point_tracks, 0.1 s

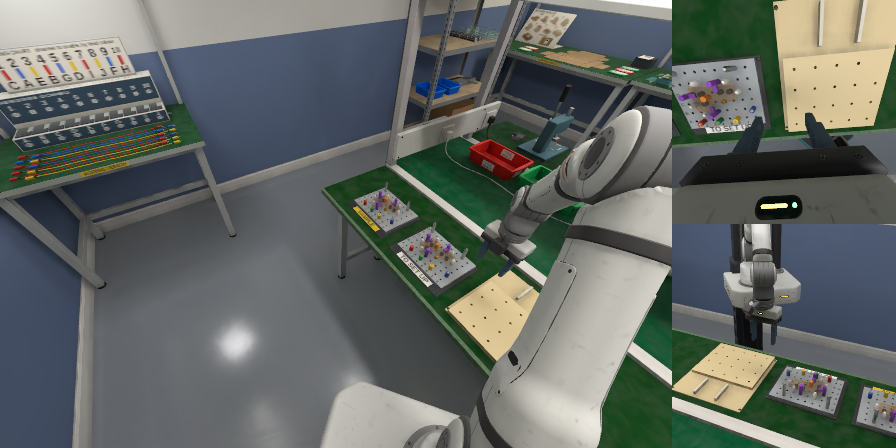R 441 111 774, -1 70 71, 52 61 -60, 60. Base. Camera 1551, 0 -70 -72
0: (510.4, 233.9, 0.688)
1: (479.1, 252.8, 0.798)
2: (503.2, 272.6, 0.750)
base: (0.000, 0.000, 0.000)

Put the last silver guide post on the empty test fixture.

done
